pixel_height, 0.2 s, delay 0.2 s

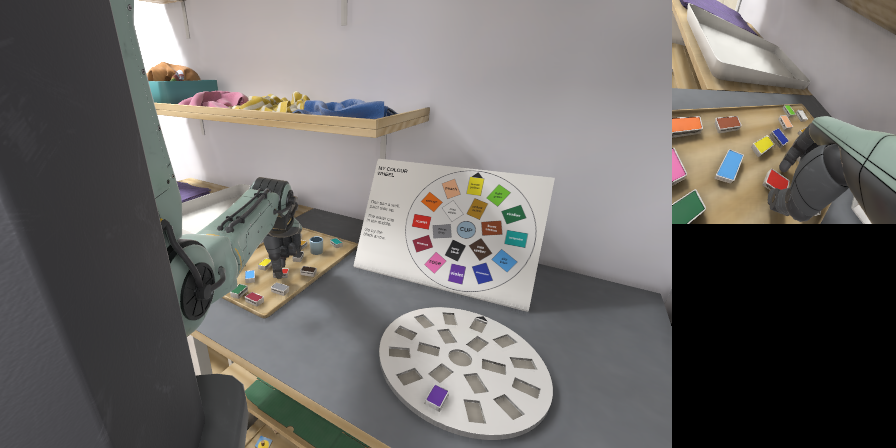R -142 452 758, 0 100 0, 4 0 100, 16, tips 20 31 149, 21 80 150, 8 53 89, -13 49 80. Base. Camera 484, 0 40 91, 100 0 0

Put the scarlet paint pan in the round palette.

R280267026500500500490t500506500i500493500m500500500r500500500 B500500500
